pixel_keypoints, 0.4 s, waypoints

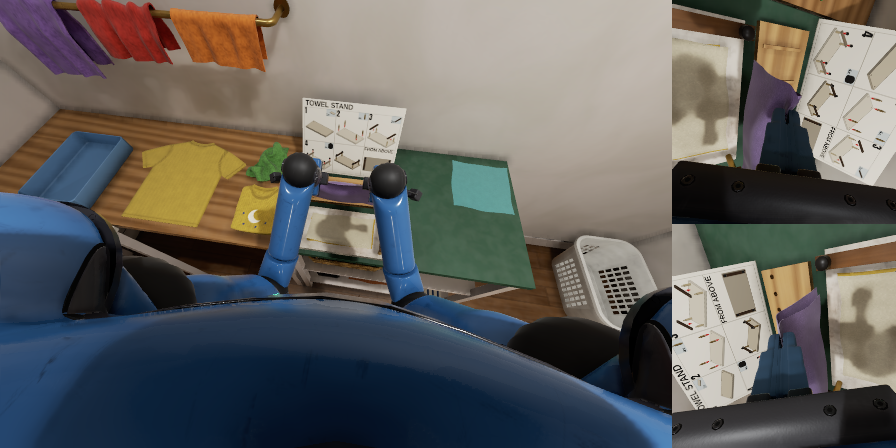R 125 -112 690, 8 -10 99, -12 99 11, 2. L -60 -136 703, 7 -10 99, 13 -99 -10, 2. Base. Head 8 64. Camera 824, 0 -44 -90

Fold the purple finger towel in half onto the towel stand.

R545441508541438506539453507 L474428506481432506481438505 B500499500
